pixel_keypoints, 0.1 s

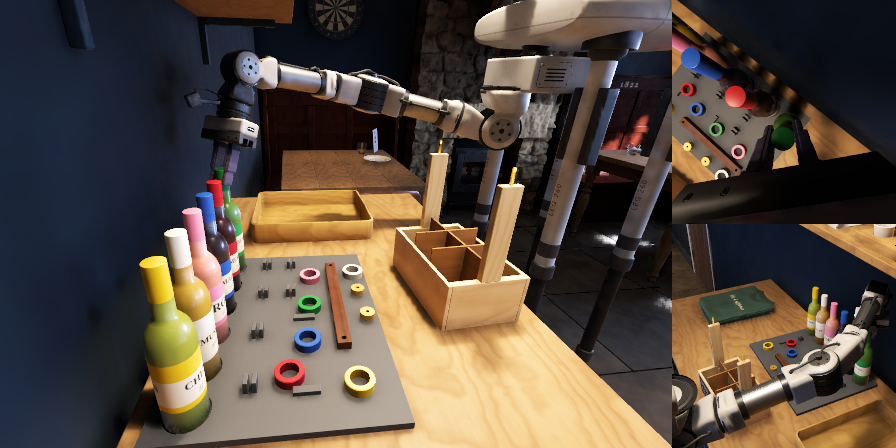R -237 -95 700, -21 97 8, -85 -23 47, 25. Base. Camera 427, 2 -92 -40

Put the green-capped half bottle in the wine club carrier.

R402329489394418496388416480 B500500500
